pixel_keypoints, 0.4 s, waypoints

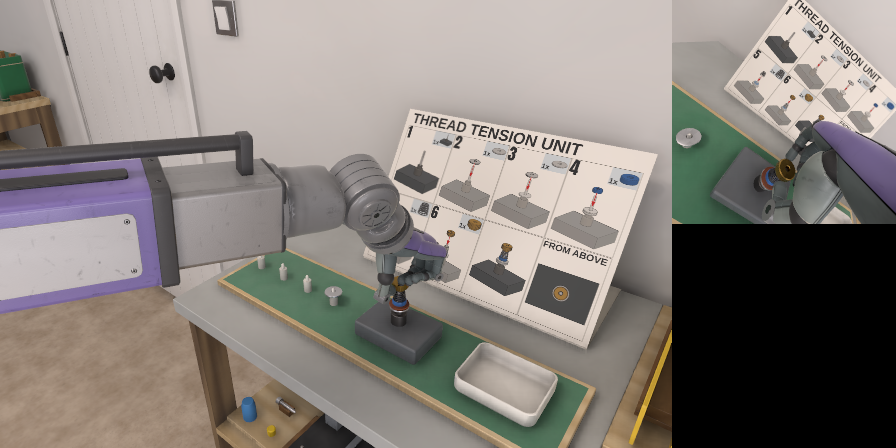R 95 97 723, 1 88 48, 68 -35 64, 14, tips 18 25 104, 17 71 105, 6 36 86, -9 32 78, -18 32 70. Base. Camera 531, -3 -88 -48

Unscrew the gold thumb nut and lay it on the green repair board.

R566490499550597517576599482t500500500i500500500m500500500r500500499l500500499 B500500500
